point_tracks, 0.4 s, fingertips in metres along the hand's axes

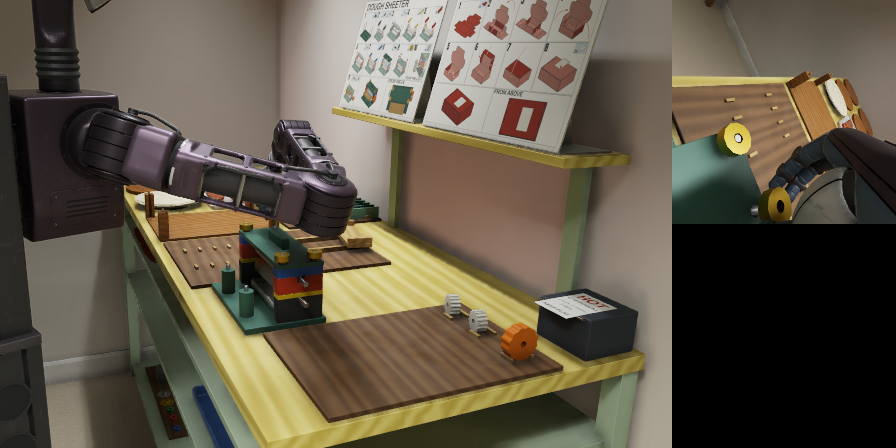R -128 -18 1329, 16 90 41, -70 -19 69, 21, tips 13 22 105, 20 55 105, 5 55 105, -9 36 47, -18 35 42. Base. Camera 486, 3 -96 -26
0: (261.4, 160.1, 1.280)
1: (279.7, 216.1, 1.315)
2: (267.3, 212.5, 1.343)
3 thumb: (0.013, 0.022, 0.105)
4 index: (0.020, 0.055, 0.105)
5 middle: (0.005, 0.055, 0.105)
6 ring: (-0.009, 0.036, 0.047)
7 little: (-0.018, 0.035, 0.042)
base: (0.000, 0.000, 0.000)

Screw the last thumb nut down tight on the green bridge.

0: (262.1, 164.3, 1.283)
1: (277.6, 219.5, 1.323)
2: (269.7, 217.2, 1.341)
3 thumb: (0.014, 0.035, 0.101)
4 index: (0.019, 0.047, 0.103)
5 middle: (0.005, 0.049, 0.103)
6 ring: (-0.009, 0.036, 0.046)
